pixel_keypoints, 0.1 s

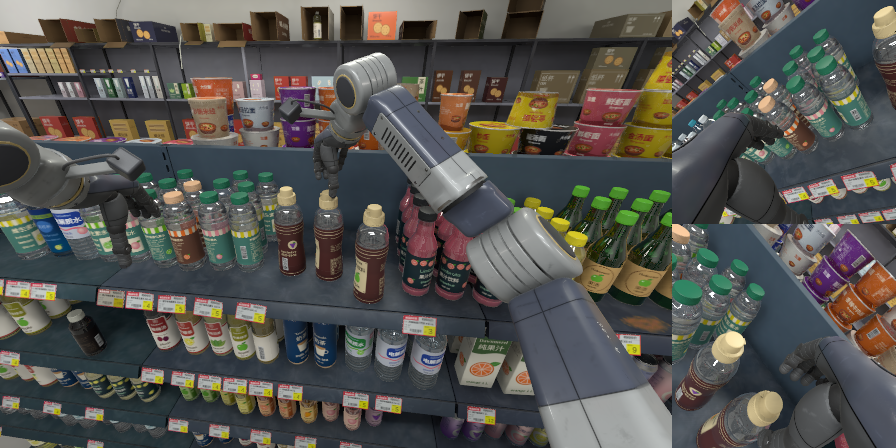R -20 -89 591, -5 81 59, -32 -57 76, 65, tips 15 6 124, 21 87 126, 4 87 125, -12 87 122, -28 88 109. L -324 16 459, -3 76 65, 15 65 -75, 96, tips 15 12 123, 21 -106 124, 4 -106 125, -13 -107 122, -28 -104 102. Camera 458, 0 -88 -48

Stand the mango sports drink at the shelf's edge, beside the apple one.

R491366526496461530485436517t500504500i499497500m500496500r500496500l500495500 L267417499
